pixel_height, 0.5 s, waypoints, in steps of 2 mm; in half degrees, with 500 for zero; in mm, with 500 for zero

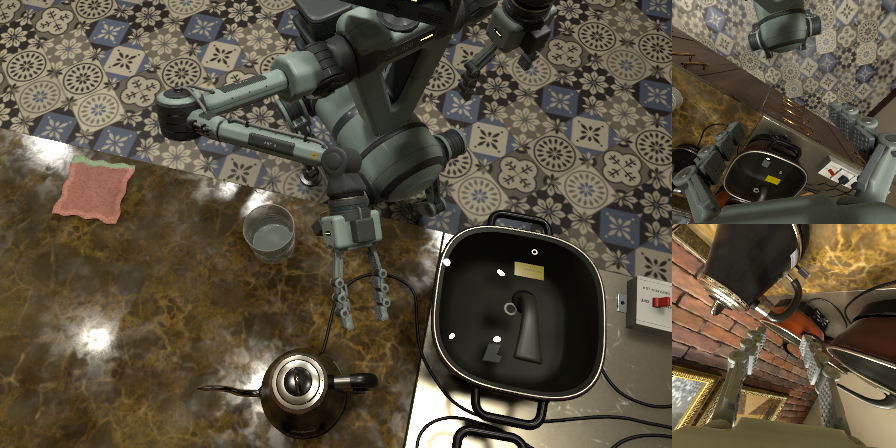R 48 817 198, 14 43 -89, 89 34 31, 52. L 278 720 583, 0 100 0, 86 0 51, 116. Camera 1895, 0 92 40, 100 0 0

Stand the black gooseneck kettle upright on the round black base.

R363313538 L493080588
